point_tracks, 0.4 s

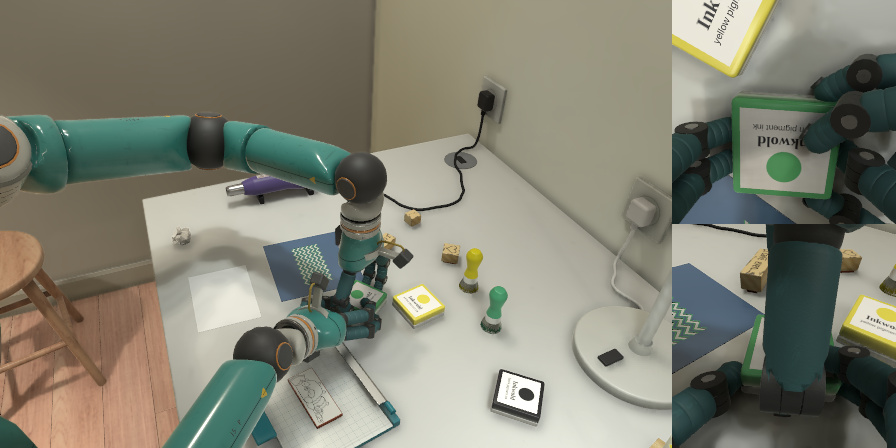R 24 133 871, 49 -13 86, 87 17 -46, 47, tips 0 -33 146, 12 22 145, -12 39 147. L 40 122 892, 2 79 61, -54 52 -66, 57, tips 0 38 145, 12 -36 146, -12 -36 146. Camera 658, -1 -79 -61
0: (310.5, 327.9, 0.767)
1: (331.7, 300.8, 0.887)
2: (368.4, 311.0, 0.856)
3: (0.000, -0.033, 0.146)
4: (0.012, 0.022, 0.145)
5: (-0.012, 0.039, 0.147)
10: (359.5, 241.0, 0.819)
11: (346.9, 312.0, 0.867)
12: (370.9, 283.5, 0.917)
13: (0.000, 0.038, 0.145)
14: (0.012, -0.036, 0.146)
15: (-0.012, -0.036, 0.146)

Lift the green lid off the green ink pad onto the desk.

0: (310.8, 321.7, 0.759)
1: (336.1, 296.3, 0.875)
2: (364.7, 304.1, 0.851)
3: (0.000, -0.022, 0.143)
5: (-0.012, 0.020, 0.144)
10: (359.7, 245.5, 0.824)
11: (349.2, 312.9, 0.877)
12: (368.4, 290.0, 0.918)
13: (0.000, 0.021, 0.142)
14: (0.012, -0.025, 0.144)
15: (-0.012, -0.023, 0.145)
